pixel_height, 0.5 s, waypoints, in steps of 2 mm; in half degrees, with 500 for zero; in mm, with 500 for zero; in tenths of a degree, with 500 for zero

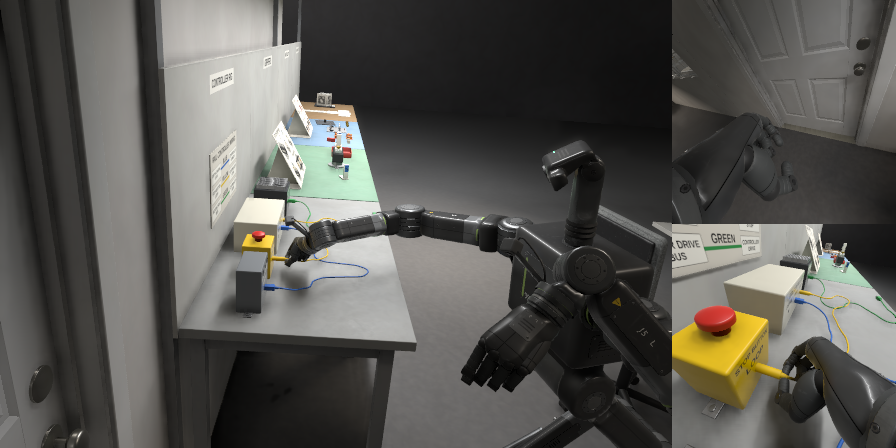R -112 695 1421, -51 86 4, 0 -5 100, 0, tips 17 38 105, 20 53 108, 6 45 63, -10 42 56, -22 41 51. L 248 468 608, -24 95 18, 72 5 69, 14, tips 17 -26 106, 17 -68 108, 6 -43 74, -10 -40 66, -22 -39 59. Base. Camera 1590, 3 36 93, 100 -7 0

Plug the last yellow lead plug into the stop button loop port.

R285262449500499501500t502510495i502489493m500500500r500500500l500500500 L475377561 B500500500
